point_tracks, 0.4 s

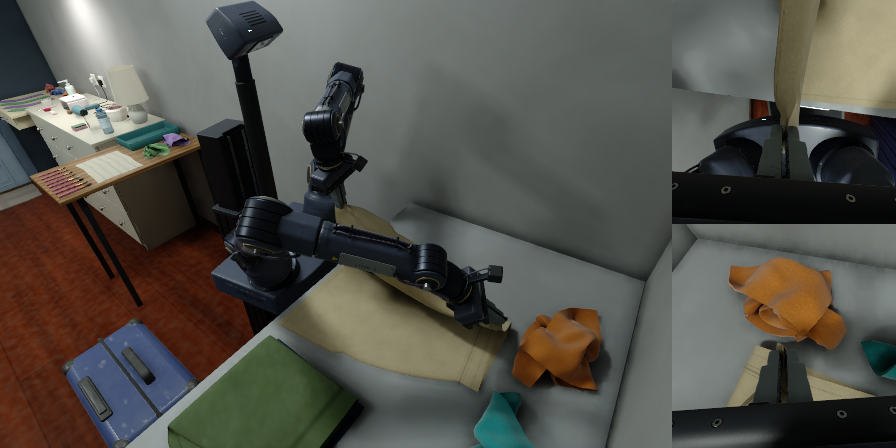R 339 196 766, 75 52 40, -15 73 -67, 5. L 13 -56 948, 20 71 68, -62 63 -47, 4. Base. Camera 1600, -8 -81 -58
0: (461.0, 290.5, 0.718)
1: (495.0, 310.6, 0.774)
2: (496.7, 321.4, 0.758)
10: (330.4, 164.0, 0.866)
11: (337.1, 204.2, 0.942)
12: (342.6, 198.8, 0.953)
base: (0.000, 0.000, 0.000)

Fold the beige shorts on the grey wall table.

0: (447.4, 326.8, 0.710)
1: (483.3, 339.1, 0.771)
2: (484.5, 352.0, 0.755)
10: (316.2, 187.9, 0.851)
11: (328.0, 223.2, 0.934)
12: (332.7, 217.7, 0.942)
